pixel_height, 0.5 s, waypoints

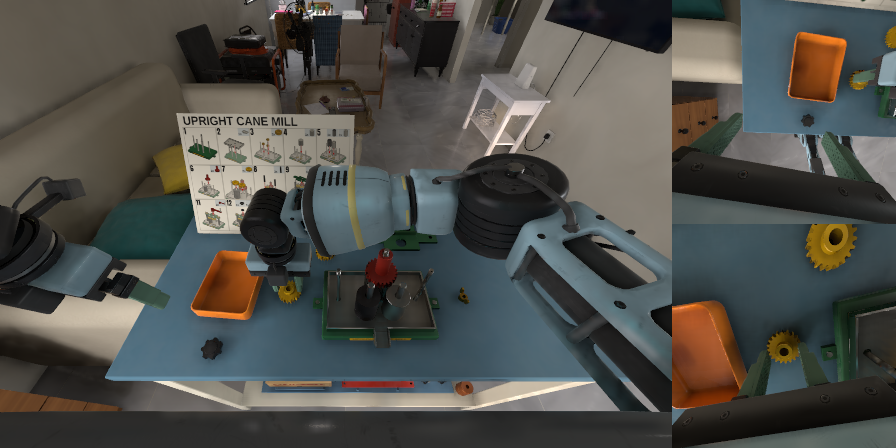R -104 474 249, -1 100 -2, 100 1 -1, 39. L -311 326 158, 2 99 16, 98 1 -18, 110. Base. Head 0 48. Camera 511, 0 74 67, 100 0 0

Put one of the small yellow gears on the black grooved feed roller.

R288286025501500500461 L121292186 B500500500
